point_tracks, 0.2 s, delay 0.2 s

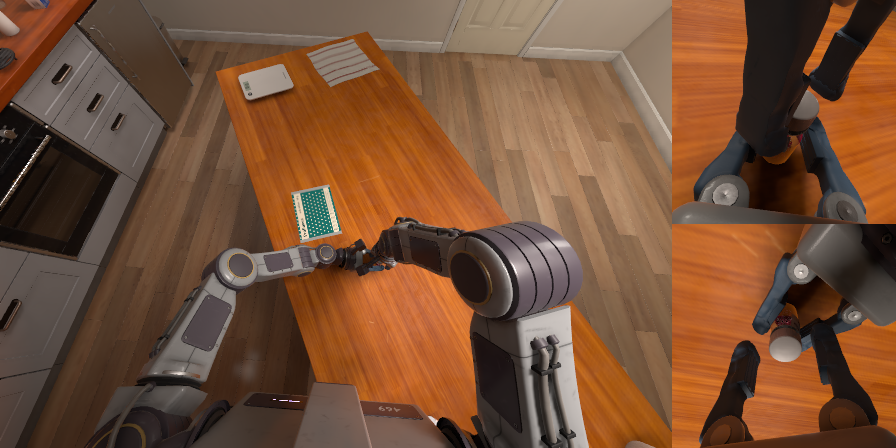R 134 105 665, 0 36 93, -77 -59 23, 42. L 135 118 702, 96 13 26, -3 93 -36, 22. Base. Camera 727, 0 -36 -93
0: (389.3, 247.7, 0.553)
1: (388.8, 264.9, 0.658)
2: (371.6, 251.7, 0.672)
10: (341.7, 257.2, 0.671)
11: (378.3, 267.3, 0.695)
12: (377.7, 253.9, 0.710)
base: (0.000, 0.000, 0.000)

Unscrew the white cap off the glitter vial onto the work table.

0: (389.2, 247.3, 0.554)
1: (382.9, 260.0, 0.663)
2: (377.4, 255.8, 0.668)
10: (341.6, 257.2, 0.671)
11: (378.2, 265.7, 0.696)
12: (377.7, 255.5, 0.708)
